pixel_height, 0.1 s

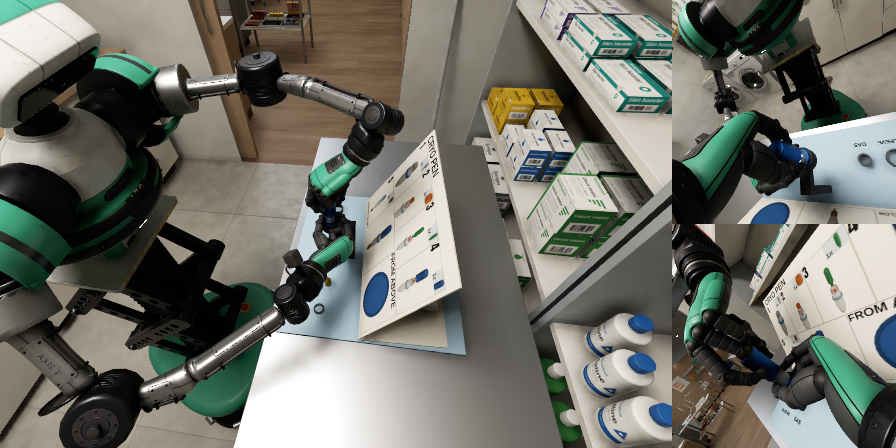R -31 540 469, -17 7 98, 99 -1 17, 10, tips 16 29 124, 16 64 125, 6 45 63, -10 43 56, -22 42 51. L -32 497 475, 0 100 -1, 96 0 27, 21, tips 15 -28 125, 24 -65 125, 6 -64 125, -10 -43 56, -22 -42 51. Base. Camera 704, -3 77 64, 100 3 0

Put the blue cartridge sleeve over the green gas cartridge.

R330217164500500500490t502520494i502480493m500500500r500499500l500500500 L328203206501533500485t500480494i498510497m500510496r500500500l500500500 B500500500
